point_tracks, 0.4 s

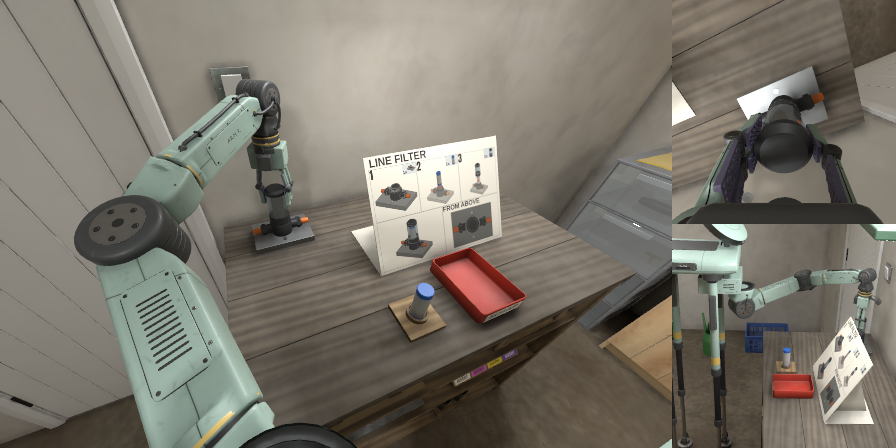R -165 -75 672, 0 78 62, -100 -2 2, 55. Base. Head -21 39. Camera 509, 0 -78 -63
0: (267.7, 153.9, 0.597)
1: (288.7, 196.0, 0.672)
2: (261.5, 195.5, 0.673)
base: (0.000, 0.000, 0.000)
head: (-0.367, 0.681)

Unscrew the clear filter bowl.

0: (268.1, 154.2, 0.598)
1: (287.2, 196.2, 0.672)
2: (263.8, 195.8, 0.673)
head: (-0.365, 0.681)
